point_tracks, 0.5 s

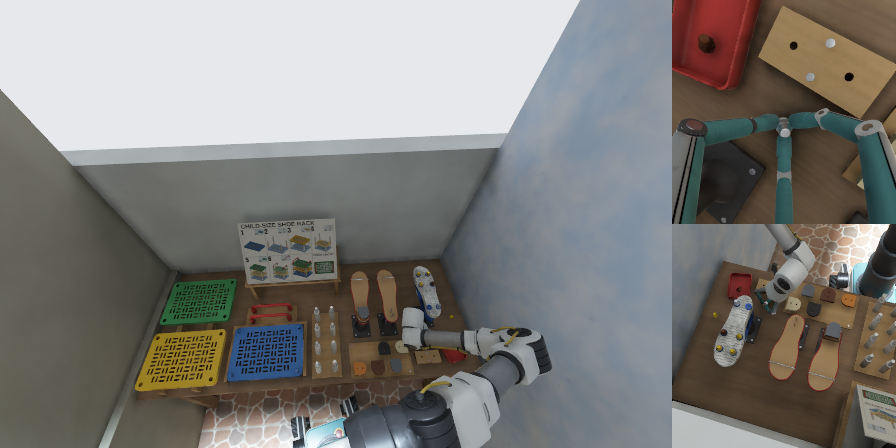R 405 543 1191, 37 60 71, -93 28 25, 11, tips 0 -12 199, 10 5 198, -10 6 199. Base. Camera 2033, -1 -66 -75
0: (417.9, 331.2, 1.106)
1: (424.8, 338.3, 1.187)
2: (418.1, 339.4, 1.195)
3: (0.000, -0.012, 0.199)
4: (0.010, 0.005, 0.198)
5: (-0.010, 0.006, 0.199)
base: (0.000, 0.000, 0.000)

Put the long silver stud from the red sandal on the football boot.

0: (418.3, 330.3, 1.097)
1: (423.9, 337.5, 1.180)
2: (419.5, 338.2, 1.185)
3: (0.000, -0.007, 0.197)
4: (0.002, 0.002, 0.196)
5: (-0.001, 0.001, 0.195)
